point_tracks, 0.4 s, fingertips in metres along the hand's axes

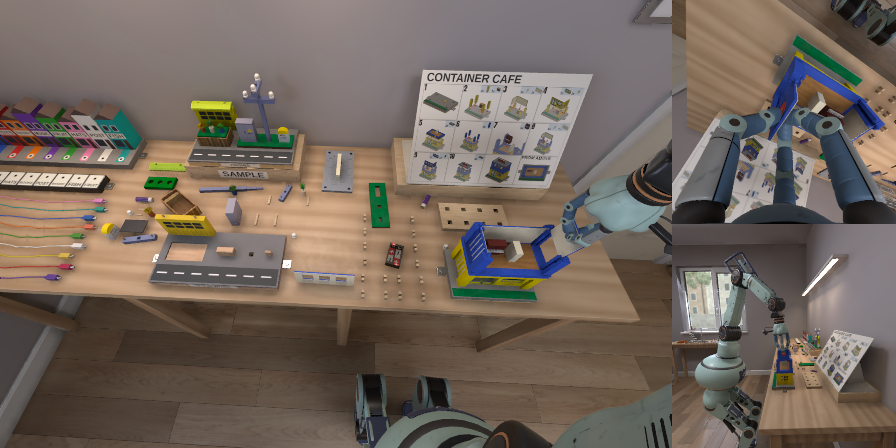R 452 15 543, 5 43 90, -100 -4 7, 1, tips 0 -11 146, 6 4 146, -6 5 146. Base. Camera 1448, 0 -54 -84
0: (629.0, 198.7, 0.435)
1: (579.5, 231.0, 0.542)
2: (567.7, 230.5, 0.544)
3 thumb: (0.000, -0.011, 0.146)
4 index: (0.006, 0.004, 0.146)
5 middle: (-0.006, 0.005, 0.146)
base: (0.000, 0.000, 0.000)

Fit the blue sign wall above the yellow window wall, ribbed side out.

0: (621.1, 199.6, 0.447)
1: (574.7, 232.9, 0.552)
2: (563.7, 232.5, 0.554)
3 thumb: (0.000, -0.002, 0.142)
4 index: (-0.004, -0.003, 0.139)
5 middle: (0.005, -0.003, 0.138)
